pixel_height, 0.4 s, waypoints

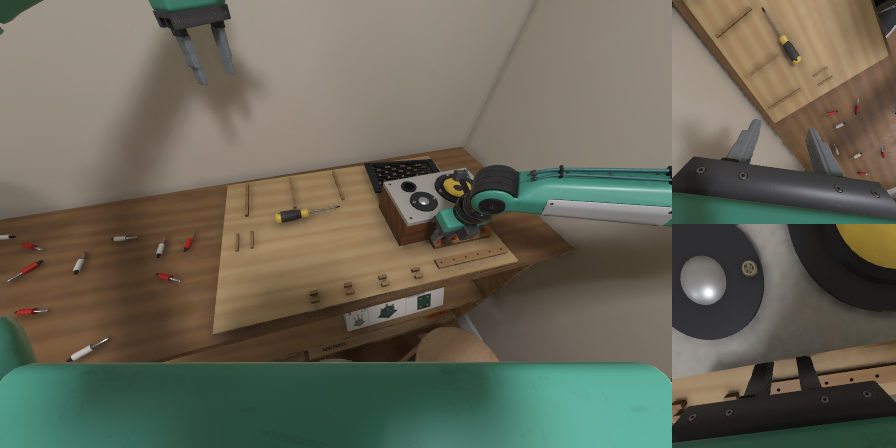R 283 486 354, -5 98 20, 97 0 23, 28. L -240 152 516, 0 100 0, -50 0 -87, 58. Base. Head 0 50. Camera 539, 0 77 63, 100 0 0

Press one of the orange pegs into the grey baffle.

R439238040500500500500 L214071386 B500500500
